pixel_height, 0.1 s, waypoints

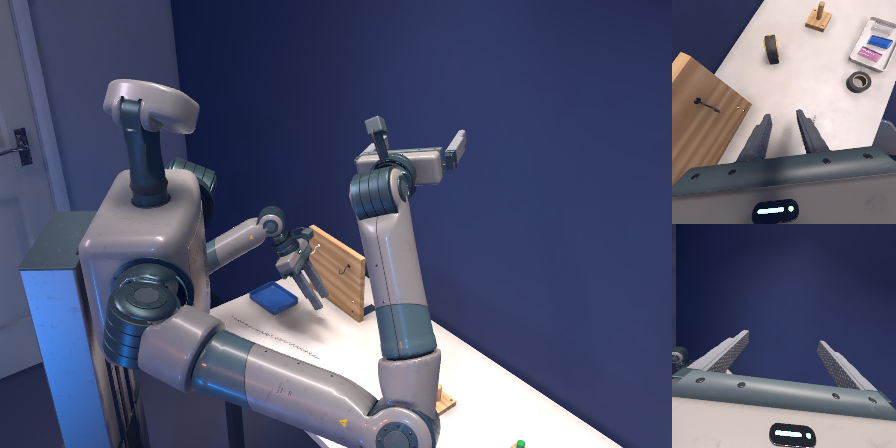R 154 458 1103, 34 7 94, 92 -21 -32, 128. L -32 1097 1519, 50 85 -14, -28 0 -96, 46. Camera 1237, 0 49 87, 100 -1 0

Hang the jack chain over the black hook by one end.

R421141780500500500500 L308333073504496516495
